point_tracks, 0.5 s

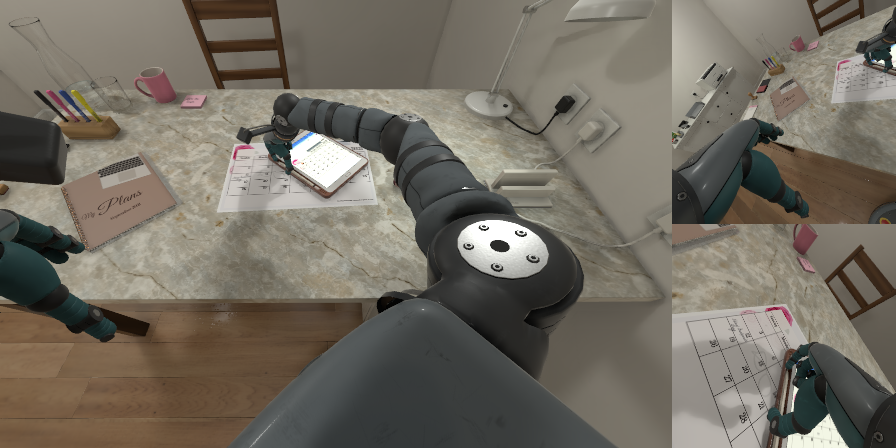R -159 -170 702, 6 62 78, -59 -61 53, 43, tips 15 7 118, 15 87 119, 6 44 74, -10 40 66, -21 39 60. L -255 62 242, 0 55 83, 71 59 -39, 96, tips 15 12 123, 21 -106 124, 4 -106 125, -13 -107 122, -28 -104 102. Camera 519, 0 -55 -83
0: (269.0, 125.7, 0.609)
1: (285.6, 169.7, 0.685)
2: (275.5, 159.3, 0.719)
3: (0.015, 0.007, 0.118)
4: (0.015, 0.087, 0.119)
5: (0.006, 0.044, 0.074)
6: (-0.010, 0.040, 0.066)
7: (-0.021, 0.039, 0.060)
10: (-97.9, 215.0, 0.142)
11: (99.9, 327.9, 0.220)
12: (64.7, 248.2, 0.265)
13: (0.015, 0.012, 0.123)
14: (0.021, -0.106, 0.124)
15: (0.004, -0.106, 0.125)
16: (-0.013, -0.107, 0.122)
17: (-0.028, -0.104, 0.102)

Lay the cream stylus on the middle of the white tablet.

0: (271.0, 123.7, 0.604)
1: (287.2, 168.5, 0.679)
2: (277.7, 158.0, 0.714)
4: (0.015, 0.087, 0.120)
10: (-97.3, 214.4, 0.143)
11: (100.3, 327.4, 0.220)
12: (65.0, 247.7, 0.265)
